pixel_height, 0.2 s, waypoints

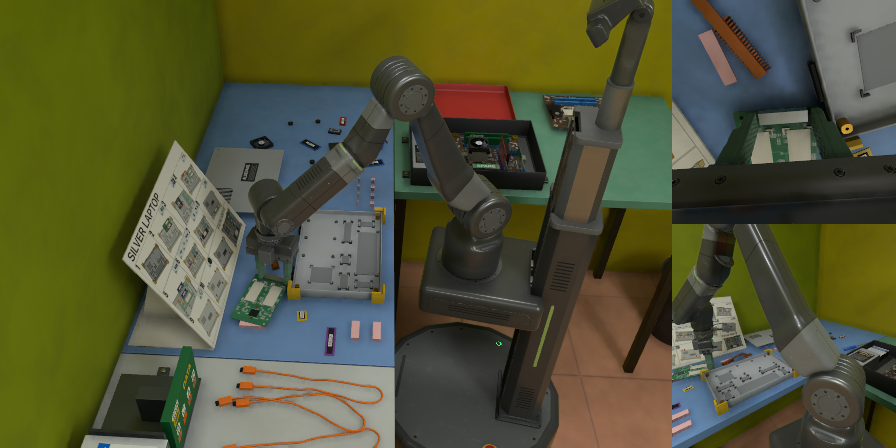R -141 1122 1137, 0 100 0, 95 0 -31, 53. Base. Camera 1151, 0 65 76, 100 0 0

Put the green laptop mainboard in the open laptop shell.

R274276024 B500500500
